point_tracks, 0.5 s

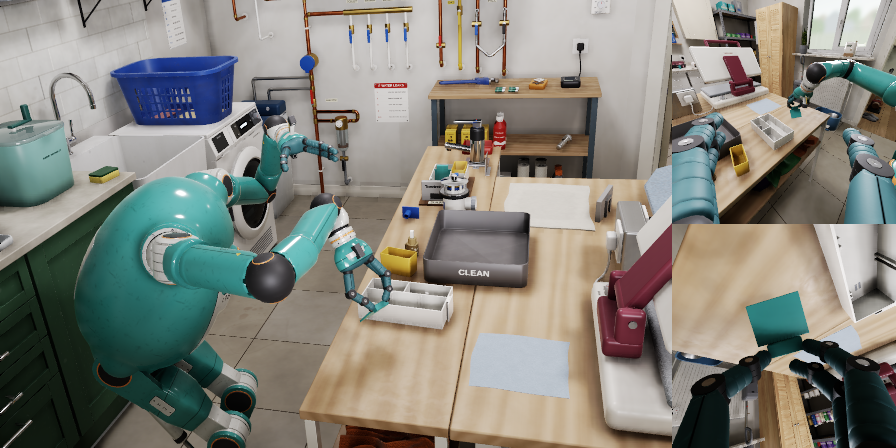R 93 170 1506, 49 87 -2, 79 -43 44, 26, tips 0 -22 145, 12 28 147, -12 13 144. L -72 -172 1833, 46 50 -73, -89 28 -37, 126, tips 0 75 145, 12 -74 147, -12 -74 147. Base. Camera 899, -8 -91 -41
0: (350.1, 252.0, 1.508)
1: (368.7, 303.7, 1.496)
2: (384.2, 293.9, 1.516)
3: (0.000, -0.022, 0.145)
4: (0.012, 0.028, 0.147)
5: (-0.012, 0.013, 0.144)
10: (290.6, 141.9, 1.921)
11: (284.2, 166.6, 1.806)
12: (332.6, 153.6, 1.859)
13: (0.000, 0.075, 0.145)
14: (0.012, -0.074, 0.147)
15: (-0.012, -0.074, 0.147)
base: (0.000, 0.000, 0.000)

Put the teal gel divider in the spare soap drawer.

0: (334.0, 246.2, 1.602)
1: (375.0, 274.2, 1.564)
2: (380.9, 266.0, 1.583)
3: (0.000, -0.009, 0.141)
4: (0.012, 0.008, 0.142)
5: (-0.012, 0.012, 0.144)
10: (290.5, 141.8, 1.921)
11: (284.1, 166.4, 1.806)
12: (332.5, 153.4, 1.859)
